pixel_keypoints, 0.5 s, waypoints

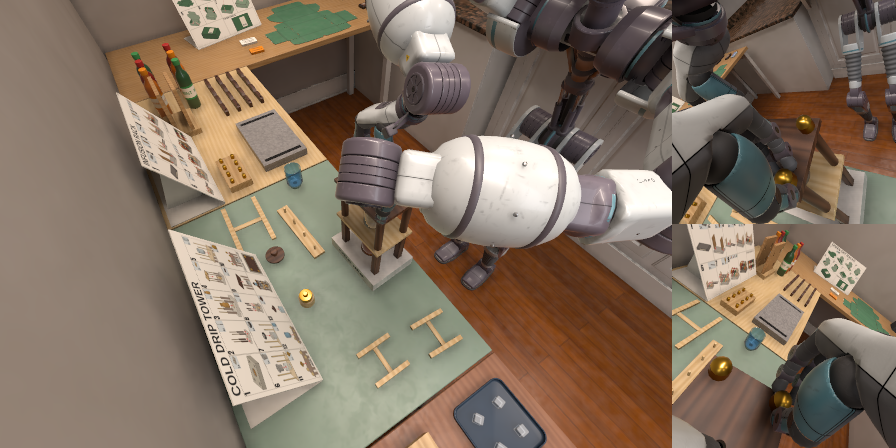R 90 -161 762, 4 58 81, -60 -64 48, 14, tips 21 41 152, 34 78 154, 8 74 153. L 99 -30 670, 3 57 82, -24 80 -55, 15, tips 22 -40 153, 34 -75 154, 9 -76 154. Base. Camera 861, -4 -58 -82

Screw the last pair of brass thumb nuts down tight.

R539333497545398505528396490t500498500i500502500m500501500 L551415496552486494541467497t500503499i500497500m500497500 B500500500
